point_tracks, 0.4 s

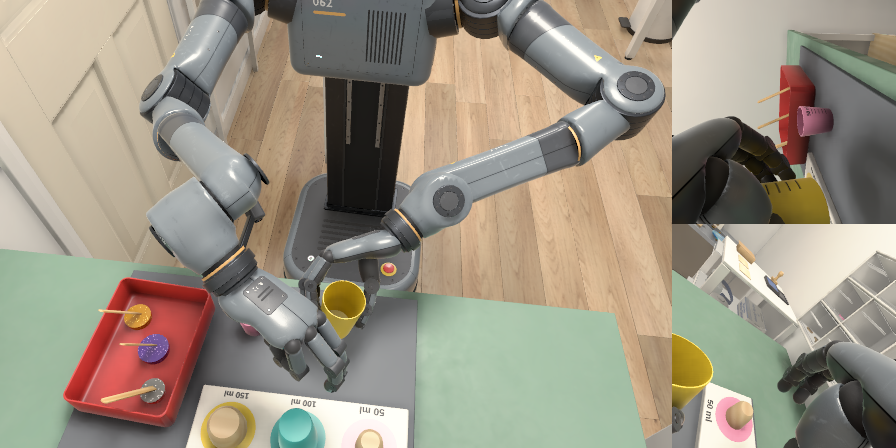R -38 167 623, 16 80 57, 81 23 -55, 74, tips 17 1 124, 28 92 125, 6 92 125, -13 40 67. L -2 126 729, -25 97 2, 97 25 1, 49, tips 17 -8 124, 26 -72 125, 6 -75 125, -15 -70 121. Camera 752, 0 -61 -79
0: (282.8, 287.8, 0.554)
1: (276.0, 345.3, 0.649)
2: (335.0, 373.8, 0.598)
3: (0.017, 0.001, 0.124)
4: (0.028, 0.092, 0.125)
5: (0.006, 0.092, 0.125)
6: (-0.013, 0.040, 0.067)
10: (354.4, 229.6, 0.726)
11: (356.8, 316.2, 0.730)
12: (310.2, 304.3, 0.729)
13: (0.017, -0.008, 0.124)
14: (0.026, -0.072, 0.125)
15: (0.006, -0.075, 0.125)
16: (-0.015, -0.070, 0.121)

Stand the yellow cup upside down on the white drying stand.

0: (265.6, 306.6, 0.524)
1: (298.9, 312.1, 0.647)
2: (337.4, 368.7, 0.589)
6: (-0.013, 0.040, 0.066)
10: (392.8, 226.6, 0.670)
11: (378.3, 313.1, 0.695)
12: (351.3, 310.1, 0.663)
13: (0.017, -0.028, 0.122)
14: (0.025, -0.064, 0.123)
15: (0.006, -0.069, 0.123)
16: (-0.015, -0.067, 0.120)
